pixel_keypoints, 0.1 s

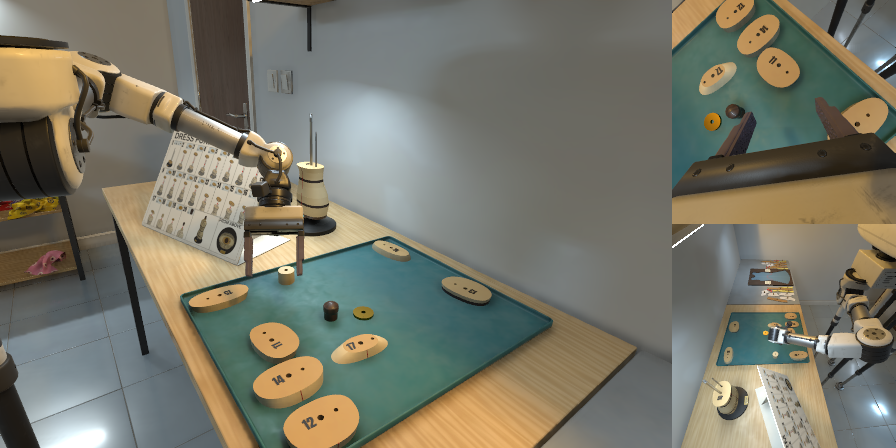R -117 87 732, 4 96 -27, -100 2 -7, 83. Base. Camera 447, 2 -93 -37

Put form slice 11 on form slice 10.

R420497470458581485402596447 B500500500
